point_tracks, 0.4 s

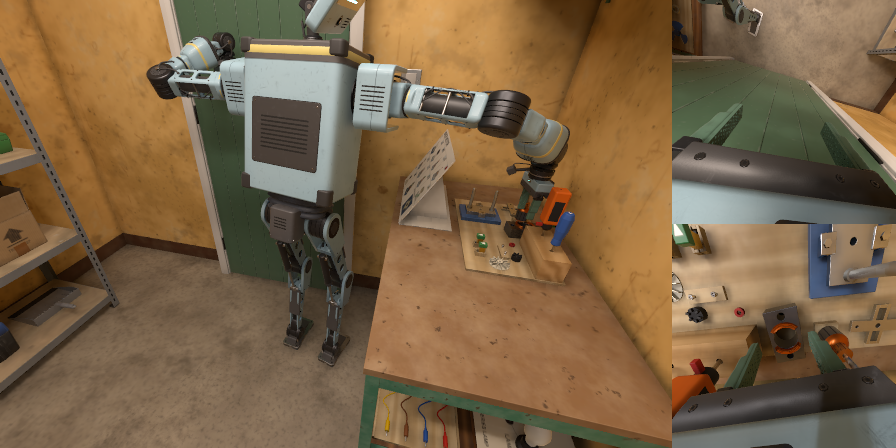R 645 -46 1047, -3 85 52, 13 -51 85, 66. L -466 -577 1385, -1 85 53, -98 -11 16, 110. Base. Camera 602, 1 -85 -52
0: (537.9, 176.7, 0.985)
1: (530.0, 215.8, 1.011)
2: (520.1, 203.8, 1.084)
10: (226.6, 64.7, 1.322)
11: (218.0, 94.0, 1.396)
12: (244.8, 95.3, 1.375)
base: (0.000, 0.000, 0.000)

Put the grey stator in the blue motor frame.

0: (540.2, 181.3, 0.990)
1: (532.4, 220.1, 1.016)
2: (522.7, 207.8, 1.089)
10: (226.5, 64.7, 1.322)
11: (217.9, 94.0, 1.396)
12: (244.7, 95.3, 1.375)
